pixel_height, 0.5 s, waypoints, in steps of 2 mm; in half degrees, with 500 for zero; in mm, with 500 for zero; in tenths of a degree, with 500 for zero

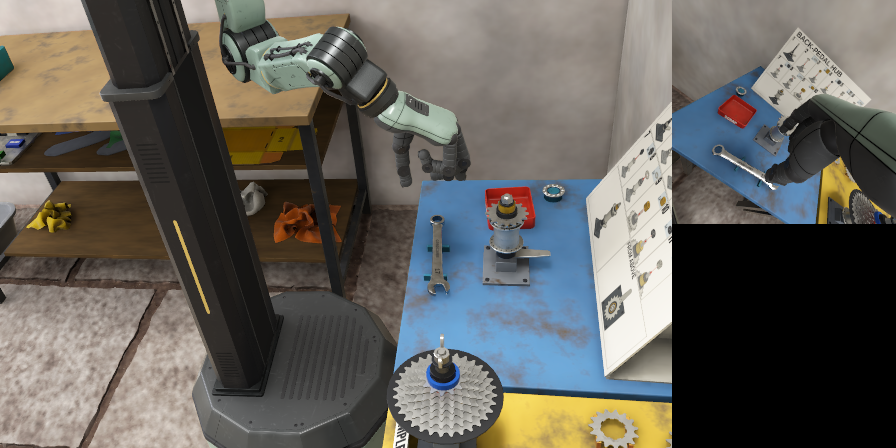R 64 668 937, 0 100 0, 99 0 -11, 50, tips 19 14 151, 28 103 153, 7 63 132, -13 48 80. Base. Camera 1679, -9 62 78, 99 14 0

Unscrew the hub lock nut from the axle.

R431174506500500500531t500473496i491522495m501489457r500500500 B500500500
